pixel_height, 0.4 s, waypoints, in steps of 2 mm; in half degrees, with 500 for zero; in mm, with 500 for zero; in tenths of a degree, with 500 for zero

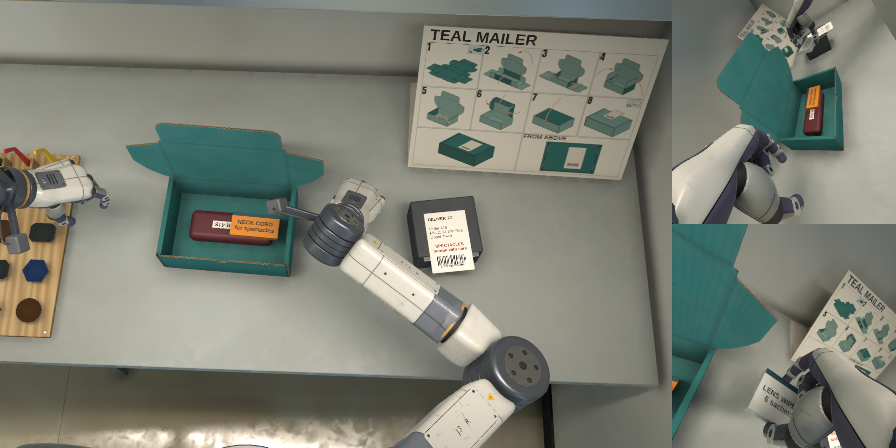R 23 1244 467, 0 100 0, 38 0 93, 35, tips 15 13 124, 16 81 125, 6 45 63, -10 42 56, -22 41 51. L -419 1197 458, 1 100 -1, -87 0 -50, 29, tips 15 -17 124, 15 -77 125, 6 -44 74, -10 -40 66, -22 -39 59. Base. Camera 2201, 0 94 34, 100 0 0

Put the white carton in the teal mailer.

R259208478500478500485t502509500i501491499m500500500r500500500l500500500 L085211502500500500501t500500500i500500500m500500500r500500500l501500499 B500500500
